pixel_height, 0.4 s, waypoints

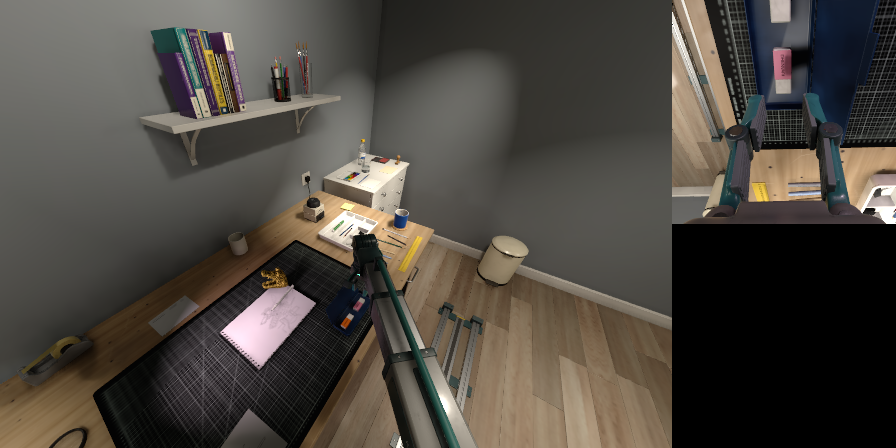R 94 714 555, 0 100 0, -82 0 57, 33. Base. Camera 827, 0 59 81, 100 0 0

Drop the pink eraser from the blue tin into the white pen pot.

R358302026501501500500
